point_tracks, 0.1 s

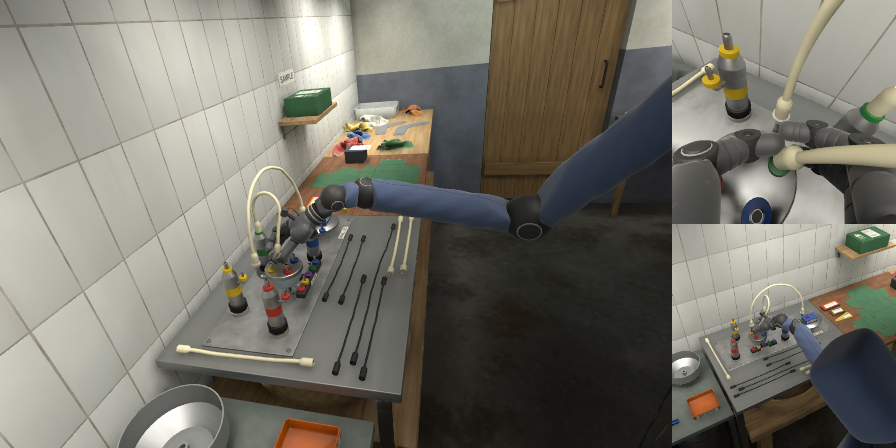R -197 91 1108, -72 62 30, -14 -56 81, 0, tips 0 -11 156, 15 4 156, -15 15 162. Base. Camera 701, -12 -88 -47
0: (297.1, 228.7, 1.071)
1: (269.3, 255.5, 1.100)
2: (269.3, 251.2, 1.116)
3: (0.000, -0.011, 0.156)
4: (0.015, 0.004, 0.156)
5: (-0.015, 0.015, 0.162)
base: (0.000, 0.000, 0.000)

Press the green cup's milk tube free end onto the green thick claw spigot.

0: (297.1, 228.8, 1.071)
1: (269.4, 257.6, 1.092)
2: (269.4, 249.7, 1.123)
3: (0.000, -0.022, 0.159)
4: (0.015, 0.021, 0.160)
5: (-0.015, 0.020, 0.160)
